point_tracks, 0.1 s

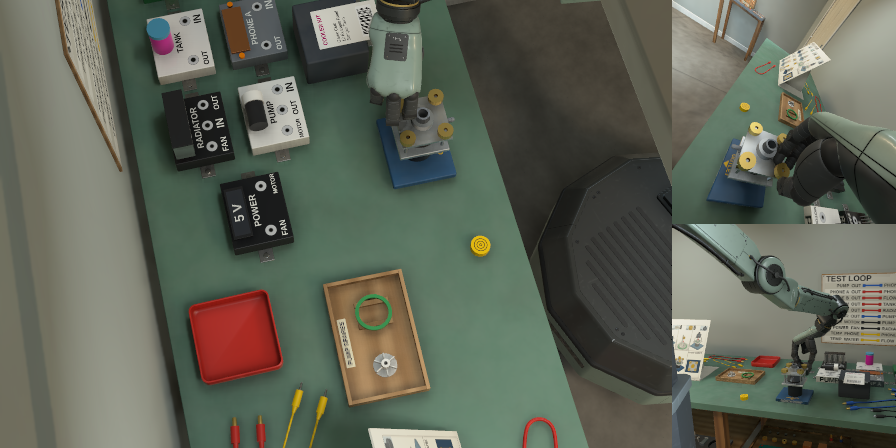R 103 -198 1632, -1 35 94, -10 93 -35, 15, tips 10 40 147, 32 72 149, 8 76 150, -13 51 68. Base. Camera 1591, 1 -35 -94
0: (404.7, 62.3, 1.519)
1: (400.3, 90.1, 1.638)
2: (398.6, 109.4, 1.625)
3: (0.010, 0.040, 0.147)
4: (0.032, 0.072, 0.149)
5: (0.008, 0.076, 0.150)
6: (-0.013, 0.051, 0.068)
base: (0.000, 0.000, 0.000)

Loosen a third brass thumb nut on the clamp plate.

0: (404.3, 62.5, 1.519)
1: (400.1, 89.7, 1.638)
2: (398.3, 109.9, 1.625)
3: (0.011, 0.038, 0.147)
4: (0.032, 0.075, 0.149)
5: (0.008, 0.078, 0.150)
6: (-0.013, 0.050, 0.068)
